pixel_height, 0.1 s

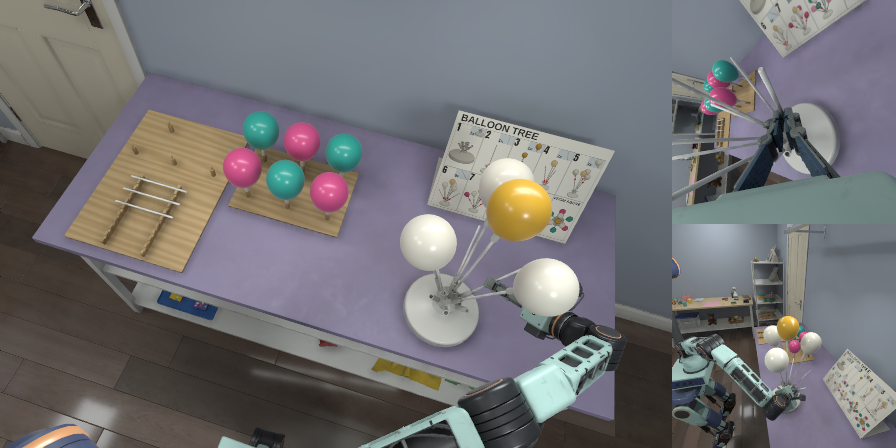R 433 1048 428, -44 59 68, 79 61 -1, 5. Base. Camera 1225, 4 87 49, 100 -5 0

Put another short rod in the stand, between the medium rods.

R490286169500500500495 B500500500
